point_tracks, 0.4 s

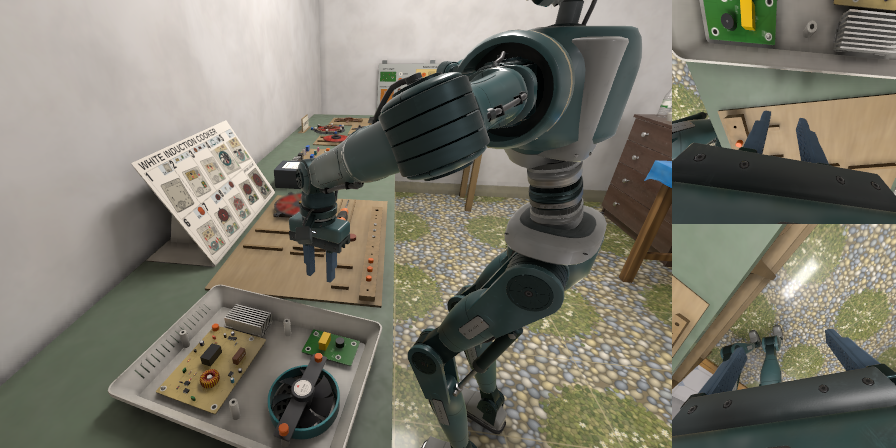R 362 -303 1184, 1 88 47, 66 -36 66, 110. L -32 98 697, 0 89 47, -88 -21 42, 37. Base. Camera 1275, -1 -88 -47
0: (443.6, 100.0, 1.128)
1: (429.9, 139.8, 1.141)
2: (446.8, 132.8, 1.227)
10: (318.0, 218.9, 0.642)
11: (307.9, 267.2, 0.709)
12: (331.8, 274.7, 0.686)
base: (0.000, 0.000, 0.000)

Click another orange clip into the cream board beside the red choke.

0: (443.6, 100.0, 1.128)
1: (429.9, 139.9, 1.141)
2: (446.8, 132.9, 1.227)
10: (362.9, 209.8, 0.680)
11: (349.3, 256.8, 0.747)
12: (373.8, 262.7, 0.725)
